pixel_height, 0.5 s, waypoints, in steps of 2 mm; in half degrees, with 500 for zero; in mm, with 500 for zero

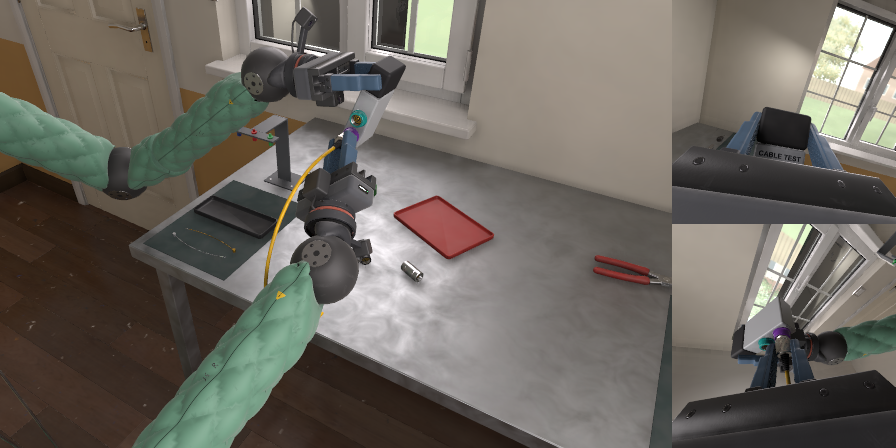R 10 376 702, 12 -36 92, -69 64 34, 20. L 69 288 748, 86 -17 -47, -49 -7 -87, 60. Camera 1578, 0 60 80, 100 0 0

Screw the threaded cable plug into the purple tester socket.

R341144601498500497511 L382075645500500500490
